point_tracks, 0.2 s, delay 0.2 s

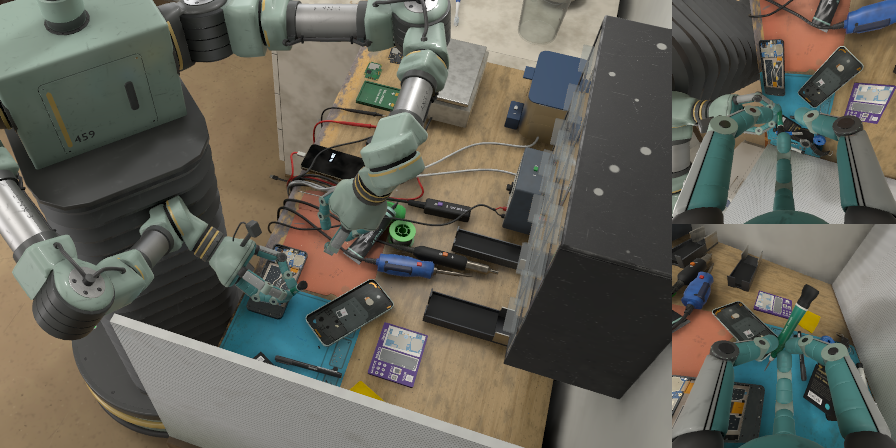R -90 125 1307, 83 54 12, -47 80 -38, 8, tips 0 -16 145, 8 5 143, -8 5 143. L -1 18 1231, -35 47 81, 92 3 38, 30, tips 0 23 147, 20 -11 147, -19 -11 147. Base. Camera 1259, 1 -58 -82
0: (229.2, 256.6, 1.292)
1: (289.1, 285.6, 1.312)
2: (281.6, 298.4, 1.301)
3: (0.000, -0.016, 0.145)
4: (0.008, 0.005, 0.143)
5: (-0.008, 0.005, 0.143)
10: (361.2, 198.6, 1.134)
11: (347.8, 234.0, 1.241)
12: (321.1, 233.2, 1.222)
13: (0.000, 0.023, 0.147)
14: (0.020, -0.011, 0.147)
15: (-0.019, -0.011, 0.147)
base: (0.000, 0.000, 0.000)

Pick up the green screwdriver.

0: (227.1, 262.7, 1.284)
1: (290.4, 283.1, 1.309)
2: (287.4, 292.4, 1.298)
3: (0.000, -0.002, 0.138)
4: (0.008, -0.005, 0.140)
5: (-0.005, -0.007, 0.138)
10: (361.2, 198.5, 1.134)
11: (347.8, 233.9, 1.241)
12: (321.0, 233.2, 1.222)
14: (0.019, -0.011, 0.147)
15: (-0.020, -0.012, 0.147)
